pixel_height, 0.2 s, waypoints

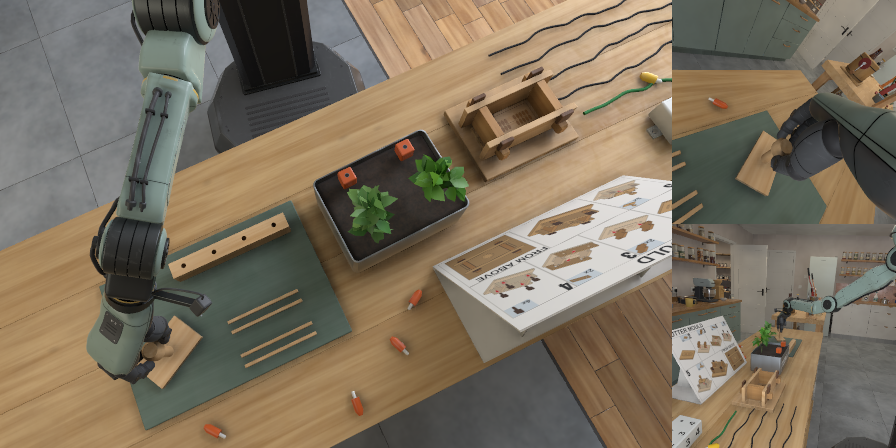R -330 809 31, 0 100 0, -57 0 -82, 27, tips 20 39 149, 29 86 151, 4 83 151, -13 48 80. Camera 904, -4 96 28, 100 4 0

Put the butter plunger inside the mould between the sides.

R153346096500500500485t499508498i499497500m500497499r500500501
